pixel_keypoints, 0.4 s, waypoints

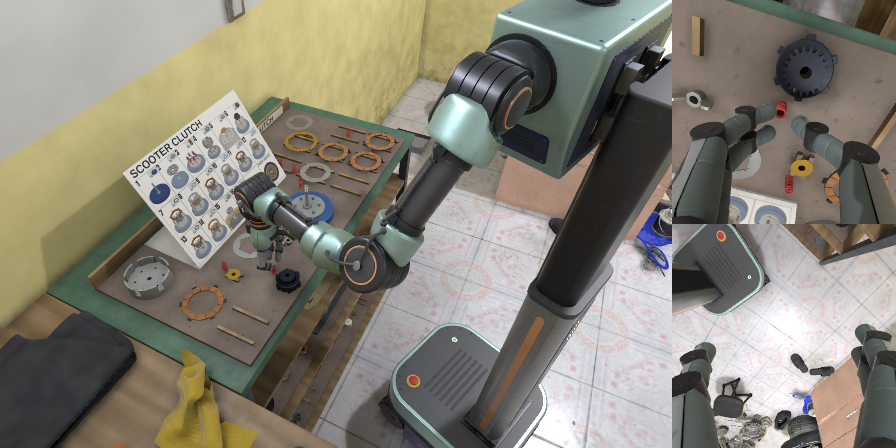R 453 -249 1339, 1 70 71, -23 -69 68, 126, tips 0 -75 146, 12 74 147, -12 74 147. L -160 91 1141, 3 66 75, -24 73 -64, 14, tips 0 16 145, 12 -15 147, -12 -15 147. Base. Camera 940, -1 -70 -71

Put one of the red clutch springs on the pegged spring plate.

R664315500t500500500i500500500m500500500 L429518522433572518439553522t500500500i500500500m500500500 B500500500
